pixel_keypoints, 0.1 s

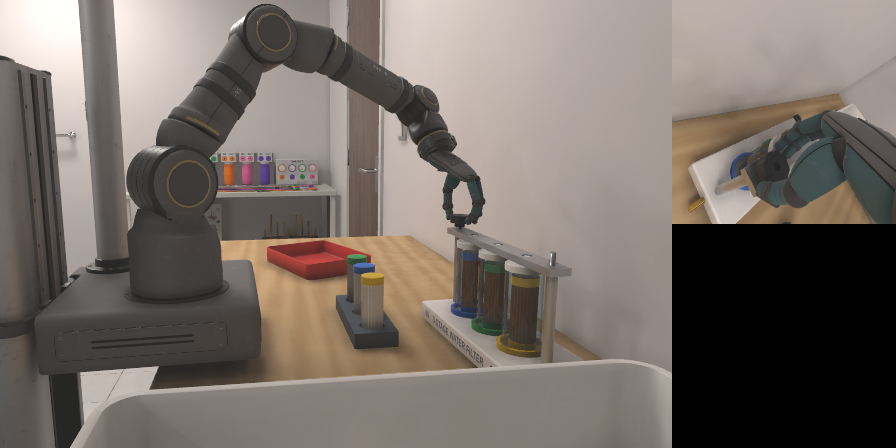R 217 -15 950, 0 99 17, 54 14 -83, 38, tips 13 14 104, 20 64 105, 6 64 105. Base. Camera 328, 0 -99 -16

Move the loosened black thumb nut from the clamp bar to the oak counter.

R624383502618483508626491493t500500500i500500500m500500500 B500500500
